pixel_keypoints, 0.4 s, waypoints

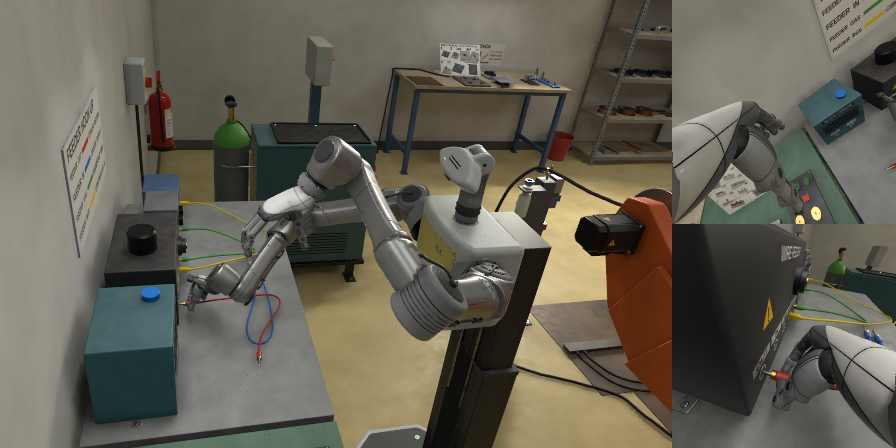R -475 260 1742, -53 78 33, -20 -49 85, 1, tips 18 38 122, 19 62 123, 7 47 71, -11 45 63. L -128 45 1161, -9 87 48, 97 -3 25, 104, tips 9 10 133, 25 -112 135, 6 -113 135, -11 -113 131. Base. Camera 2019, 9 -87 -48

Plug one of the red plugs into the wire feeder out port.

R364577497347620499347617495t502524490i505479487m500501497r500501498 L443455500468528500412531500 B500500500
